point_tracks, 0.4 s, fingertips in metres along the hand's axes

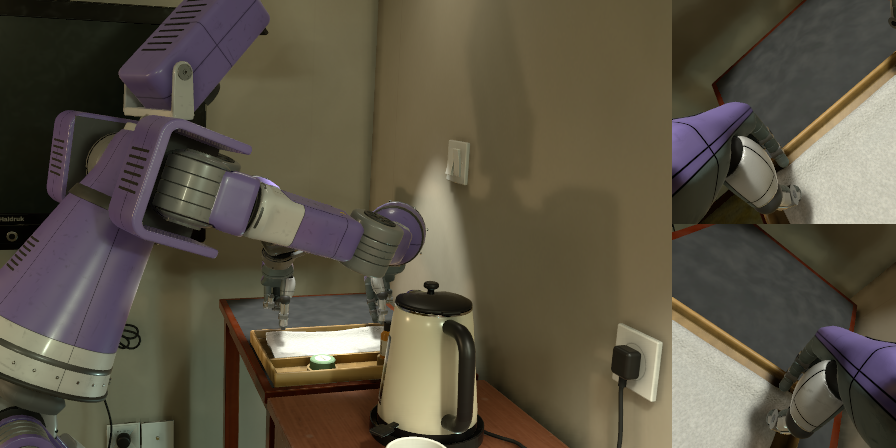R 90 199 1603, 3 100 -2, -28 3 96, 13, tips 15 27 124, 15 67 125, 6 43 74, -10 40 66. L -110 202 1543, -1 100 -2, 16 -2 -99, 13, tips 15 -27 124, 15 -67 125, 6 -43 74, -10 -40 66. Base. Camera 531, 4 -98 -18
0: (375.6, 259.8, 1.605)
1: (379.7, 316.5, 1.587)
2: (374.5, 315.0, 1.618)
3 thumb: (0.015, 0.027, 0.124)
4 index: (0.015, 0.067, 0.125)
5 middle: (0.006, 0.043, 0.074)
6 ring: (-0.010, 0.040, 0.066)
10: (282.1, 262.4, 1.546)
11: (282.4, 321.4, 1.526)
12: (281.0, 319.7, 1.559)
13 thumb: (0.015, -0.027, 0.124)
14 index: (0.015, -0.067, 0.125)
15 middle: (0.006, -0.043, 0.074)
16 ring: (-0.010, -0.040, 0.066)
base: (0.000, 0.000, 0.000)

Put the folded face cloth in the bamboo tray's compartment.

0: (377.2, 225.6, 1.591)
1: (381.4, 282.4, 1.572)
2: (375.9, 281.6, 1.605)
3 thumb: (0.015, 0.026, 0.124)
6 ring: (-0.010, 0.040, 0.065)
10: (281.4, 225.6, 1.545)
11: (281.6, 284.2, 1.525)
12: (280.2, 283.2, 1.559)
13 thumb: (0.015, -0.026, 0.124)
14 index: (0.015, -0.068, 0.125)
15 middle: (0.006, -0.044, 0.073)
